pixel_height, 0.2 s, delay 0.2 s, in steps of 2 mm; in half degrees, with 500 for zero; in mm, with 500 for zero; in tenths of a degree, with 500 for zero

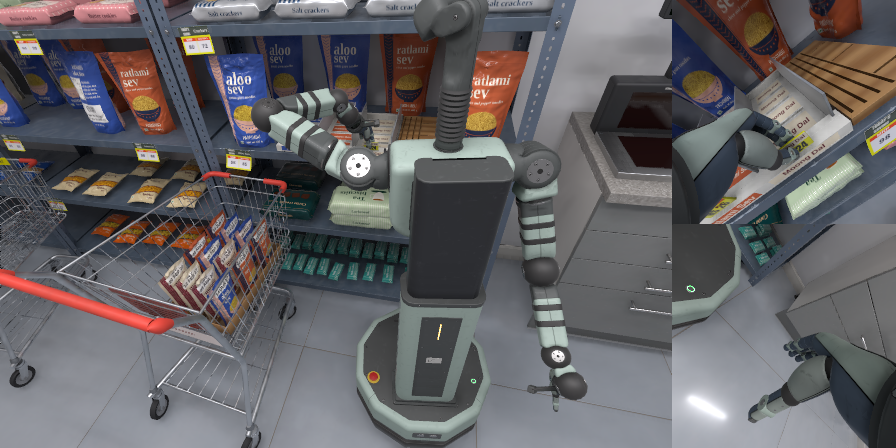R 562 1149 469, 11 97 -20, 37 15 92, 81, tips 13 -10 103, 18 89 104, 3 90 105, -11 90 102. L 70 673 1173, 24 97 -3, -22 2 -98, 2, tips 12 -33 105, 20 -47 105, 6 -47 105, -9 -36 48. Base. Camera 1631, -5 67 74, 100 8 0

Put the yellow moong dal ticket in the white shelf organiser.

R554392241 L369144479500500500511t500506500i500495500m500495500r500501503
